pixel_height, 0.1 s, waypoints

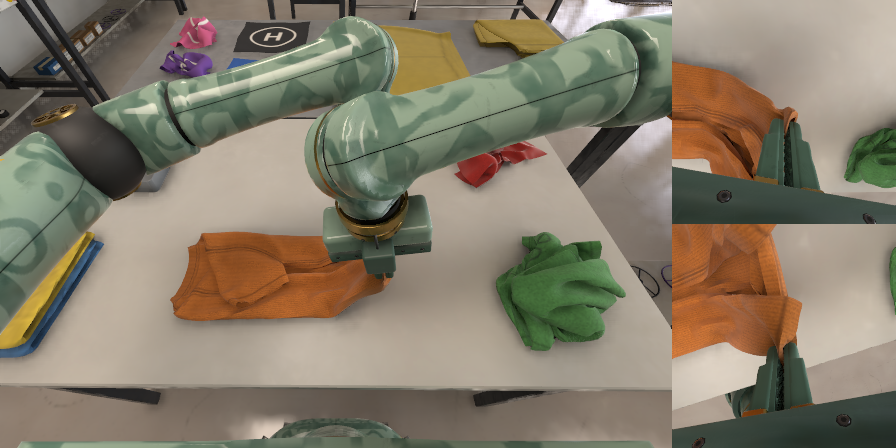R 65 357 184, 21 98 1, 98 -21 0, 3. L 69 356 324, 22 98 0, 98 -22 1, 3. Base. Head 0 54. Camera 514, 0 81 59, 100 0 0

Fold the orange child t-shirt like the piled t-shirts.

R377265163500500503497 L372188164500500503498 B500501500
